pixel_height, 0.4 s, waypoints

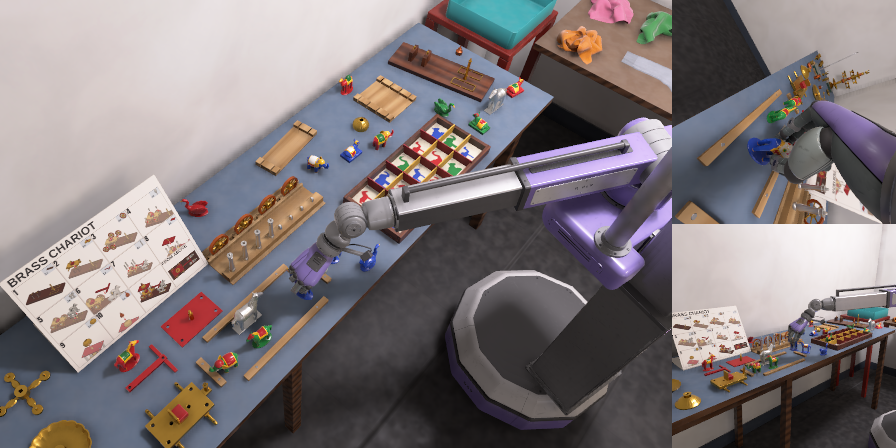R -14 1292 715, -29 94 18, -54 0 -84, 17, tips 16 31 122, 24 62 123, 6 62 123, -8 29 72, -16 30 63. Base. Camera 1405, 4 82 57, 100 -5 0

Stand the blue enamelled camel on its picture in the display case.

R311248193500508500486t502518493i499492498m499489496r500500500l501501500 B500500500
